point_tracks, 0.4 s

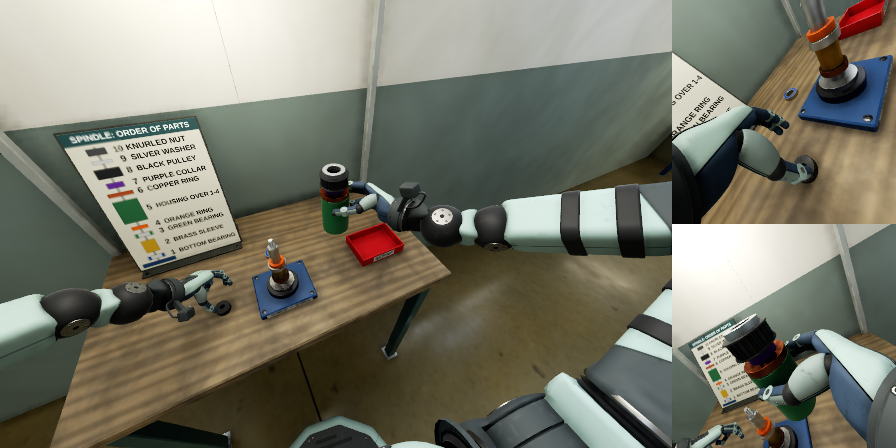R 4 -47 461, -98 14 15, 1 -68 73, 51, tips 12 7 105, 19 70 105, 5 71 105, -8 36 47. L -299 184 579, 26 67 70, -13 74 -66, 60, tips 13 -3 105, 20 -75 106, 5 -76 105, -8 -34 55. Base. Camera 603, 0 -73 -69
0: (396.2, 190.8, 0.444)
1: (336.6, 211.3, 0.435)
2: (336.8, 190.1, 0.487)
3: (0.012, 0.007, 0.105)
4: (0.019, 0.070, 0.105)
5: (0.005, 0.071, 0.105)
6: (-0.008, 0.036, 0.047)
10: (185.9, 269.9, 0.495)
11: (211.8, 309.5, 0.552)
12: (226.3, 280.0, 0.605)
13: (0.013, -0.003, 0.105)
14: (0.020, -0.075, 0.106)
15: (0.005, -0.076, 0.105)
16: (-0.008, -0.034, 0.055)
base: (0.000, 0.000, 0.000)

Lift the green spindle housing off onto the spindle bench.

0: (422.5, 200.8, 0.468)
1: (366.3, 218.0, 0.465)
2: (364.0, 201.3, 0.506)
3: (0.019, 0.045, 0.094)
4: (0.019, 0.051, 0.102)
5: (0.005, 0.051, 0.100)
10: (172.5, 279.2, 0.493)
11: (220.8, 307.6, 0.547)
12: (227.1, 277.0, 0.596)
16: (-0.008, -0.034, 0.054)
base: (0.000, 0.000, 0.001)
